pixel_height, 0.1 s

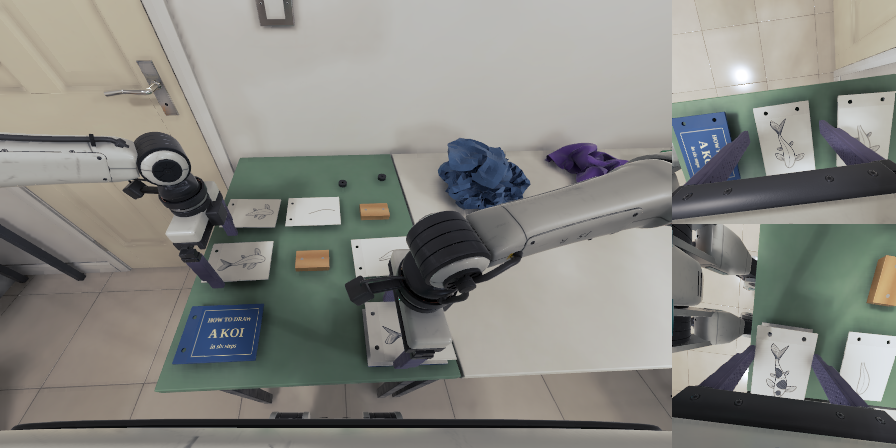R 109 458 136, 0 100 1, -3 -1 100, 104. L -254 465 296, -1 100 0, -6 0 100, 128. Base. Head 0 50. Camera 511, 0 77 64, 100 0 0

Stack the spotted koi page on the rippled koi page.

R393328044500500500489 L224254046 B500500500
